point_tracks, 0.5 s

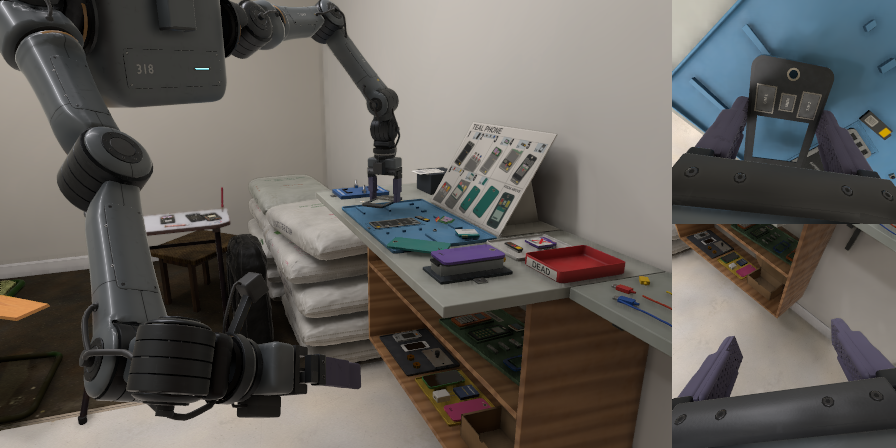R -23 190 602, 61 31 73, 79 -25 -55, 94. L 152 -84 1524, 4 96 27, 84 12 -54, 72. Base. Camera 412, -3 -96 -28
0: (243.4, 369.0, 0.515)
1: (282.0, 381.5, 0.634)
2: (354.1, 374.3, 0.571)
10: (383.6, 157.4, 1.491)
11: (397.3, 197.3, 1.499)
12: (371.0, 194.7, 1.549)
base: (0.000, 0.000, 0.000)

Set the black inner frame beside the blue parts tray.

0: (243.4, 368.8, 0.514)
1: (282.1, 381.5, 0.634)
2: (354.2, 374.2, 0.570)
10: (377.0, 162.0, 1.536)
11: (382.5, 202.4, 1.530)
12: (372.5, 196.5, 1.610)
